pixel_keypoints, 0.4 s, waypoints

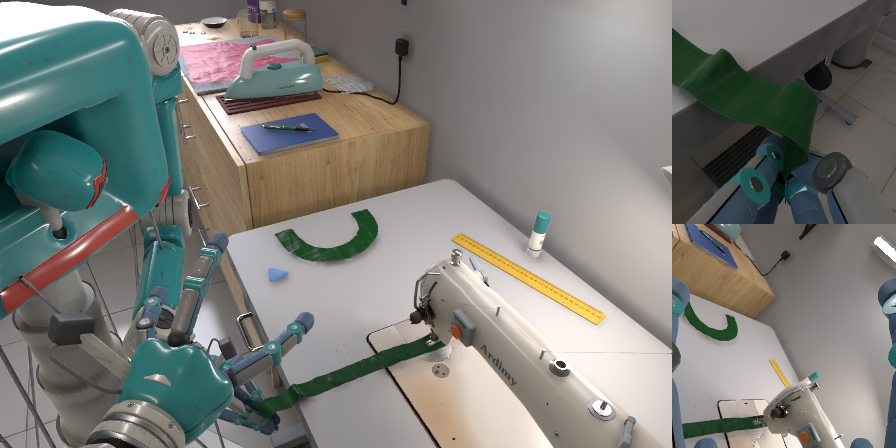R -99 79 452, 26 -51 82, 97 13 -22, 126, tips 0 -73 123, 72 0 123, 0 72 123, -72 0 123. L -102 290 728, 81 59 -5, 3 -13 -99, 0, tips 0 5 126, 7 0 128, 0 -7 128, -7 0 128. Camera 1394, 0 -81 -59

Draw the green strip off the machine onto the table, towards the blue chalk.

R319790500 L385633480438729470441724470t500478485i465500478m500534478r534500478
